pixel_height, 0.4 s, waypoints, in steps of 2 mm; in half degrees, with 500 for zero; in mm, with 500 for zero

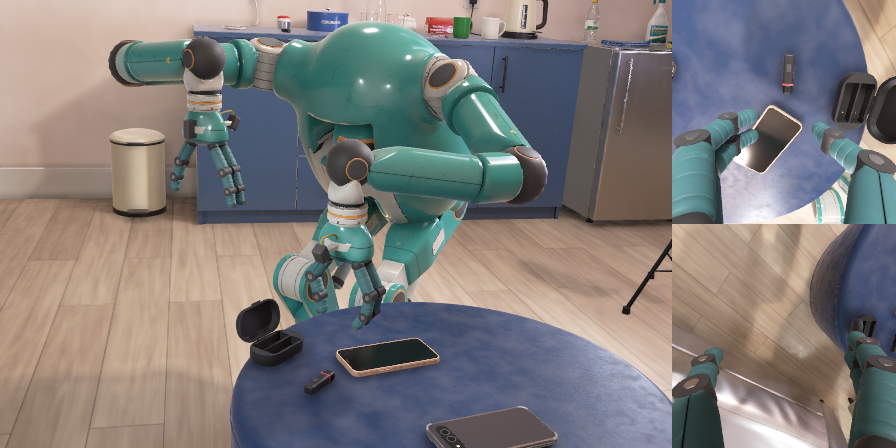R -221 362 1306, 0 100 0, 83 0 -56, 126, tips 0 -75 146, 12 74 147, -12 74 147. L 32 479 1062, 0 100 1, -83 0 56, 56, tips 0 38 145, 12 -35 146, -12 -35 146. Camera 1062, 1 30 95, 100 -5 0

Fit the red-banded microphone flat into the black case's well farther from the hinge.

R204189350 L314348269499500501506t500502500i500496500m500496500
